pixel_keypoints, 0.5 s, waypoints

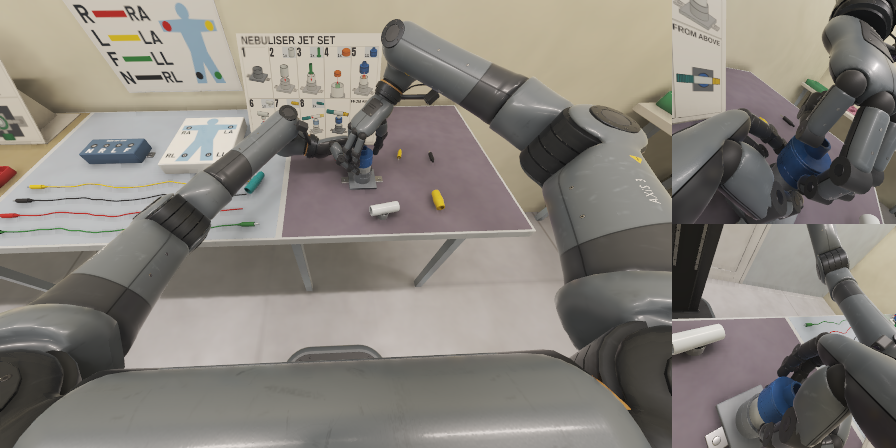R 78 -183 597, -1 56 83, -81 48 -33, 56, tips 17 11 123, 27 83 125, 6 83 124, -13 40 67. L 72 -169 635, 73 69 -2, -62 65 -44, 22, tips 16 -20 123, 26 -70 125, 6 -45 63, -14 -43 56. Base. Camera 483, 0 -57 -82

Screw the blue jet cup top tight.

R535332506538389503518404507t500504500i500496500m500496500r500500500 L493368505521415511526407501t504473492i498528490m500500500r500500500
